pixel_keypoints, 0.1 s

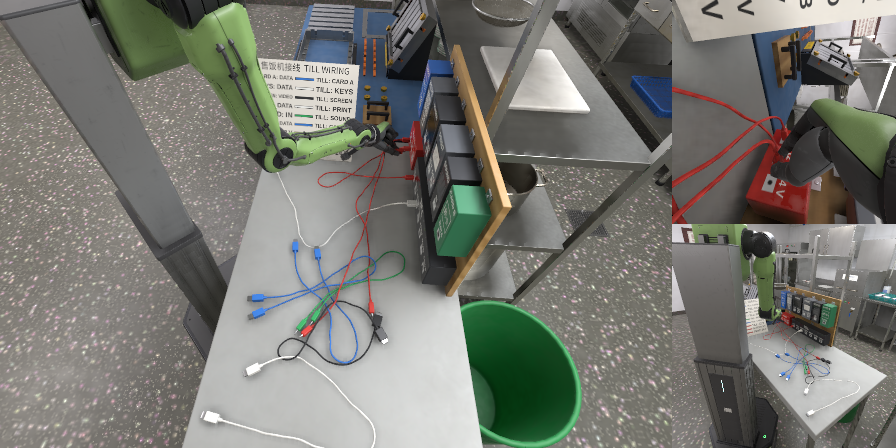R 195 -244 1113, 76 42 51, 4 -80 60, 3, tips 16 33 125, 16 56 125, 7 45 62, -10 43 55. Base. Camera 1628, 2 -61 -79

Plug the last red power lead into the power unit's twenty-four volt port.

R532357500558389503558385498t503511497i501492497r500499501 B500500500
